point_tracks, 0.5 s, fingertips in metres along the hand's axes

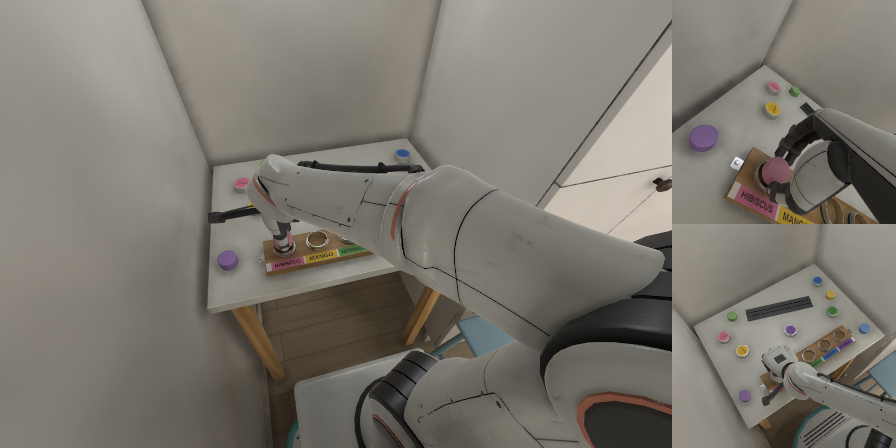R -131 27 704, 0 68 74, -21 -72 66, 39, tips 22 36 177, 34 97 178, 9 95 178, -14 60 83, -31 58 75. Camera 622, 0 -67 -74
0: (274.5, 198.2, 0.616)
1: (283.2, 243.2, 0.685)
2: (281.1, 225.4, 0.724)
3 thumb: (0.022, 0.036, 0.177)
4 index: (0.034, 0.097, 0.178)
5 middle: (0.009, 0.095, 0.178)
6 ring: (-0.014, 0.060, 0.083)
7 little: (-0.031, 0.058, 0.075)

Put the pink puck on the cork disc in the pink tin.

0: (275.0, 204.3, 0.630)
1: (283.2, 245.5, 0.704)
2: (281.7, 232.3, 0.733)
3 thumb: (0.022, 0.038, 0.176)
4 index: (0.034, 0.095, 0.178)
5 middle: (0.009, 0.093, 0.178)
6 ring: (-0.014, 0.060, 0.082)
7 little: (-0.030, 0.059, 0.074)
